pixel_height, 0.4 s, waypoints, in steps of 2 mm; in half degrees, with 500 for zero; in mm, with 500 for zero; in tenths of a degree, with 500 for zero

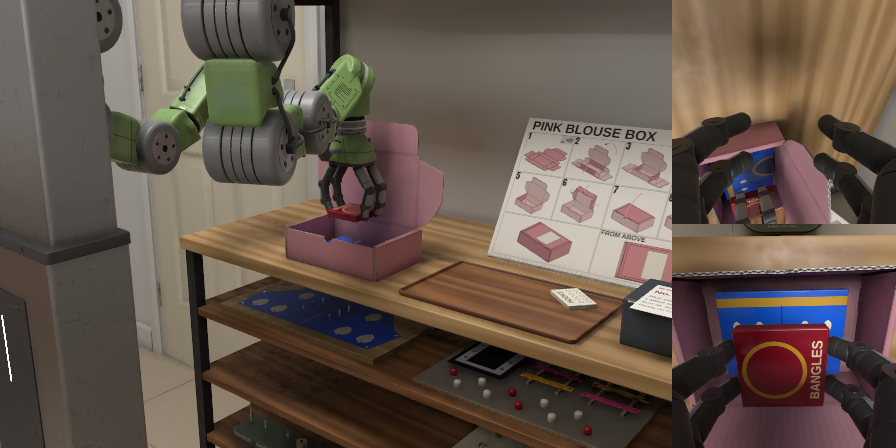R 27 379 1431, 1 100 0, -76 1 65, 69, tips 18 -44 147, 18 41 147, -18 41 147, -18 -44 147. L -115 310 1591, 37 92 11, 62 -34 71, 54, tips 19 35 146, 18 -35 147, -18 -35 147, -18 35 147. Base. Camera 1266, 0 28 96, 100 1 0

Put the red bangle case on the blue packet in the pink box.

R351215436500500500485t500509499i500481497m500481497r500523497 L284158479500500500501t500500500i500500500m500500500r500500500 B500500500
